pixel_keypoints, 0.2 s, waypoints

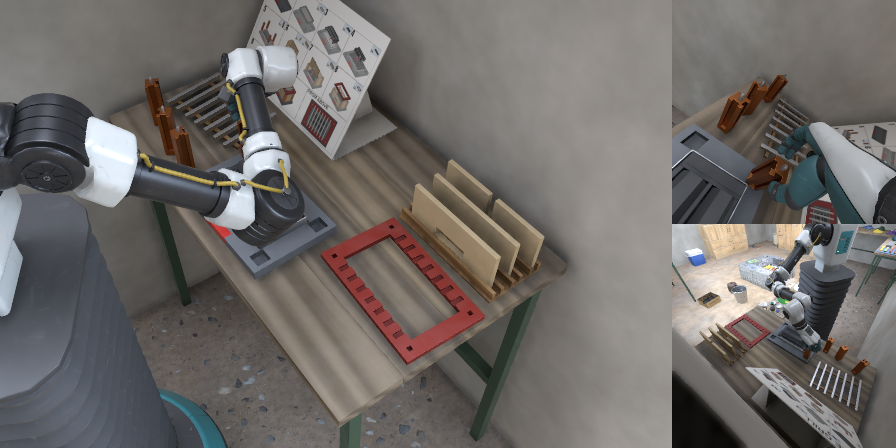R -190 -218 1430, -2 64 77, -63 -60 49, 41, tips 15 19 124, 23 75 125, 7 75 125, -10 40 66, -21 39 60. Base. Camera 1071, 0 -65 -76

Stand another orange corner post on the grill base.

R399253482413337482396311485t500499500i500501500m500501500r500500500l500500500 B500500500
